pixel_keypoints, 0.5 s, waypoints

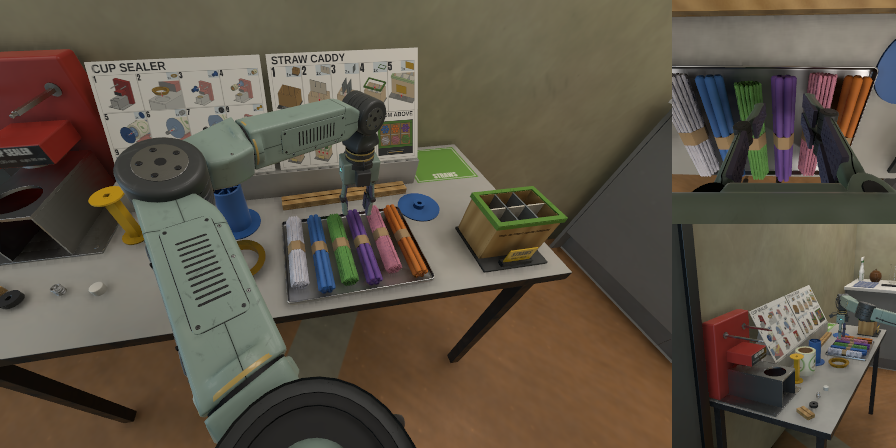R 53 -45 702, 0 70 71, 98 -14 13, 46. Base. Camera 550, 0 -70 -72

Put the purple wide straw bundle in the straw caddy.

R521437549507493544530488544 B500500500
